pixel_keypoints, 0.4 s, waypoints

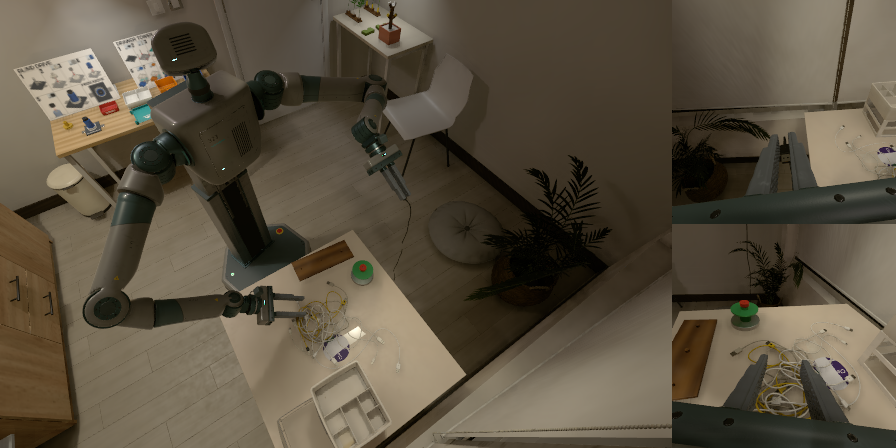R -130 308 1182, 85 16 50, 17 82 -55, 50. L 235 -100 1086, 54 84 5, -78 52 -33, 14. Base. Camera 1290, -2 -56 -83

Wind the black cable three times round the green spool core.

R434620500464608500466635500 L549411500564457502569452498 B500500500
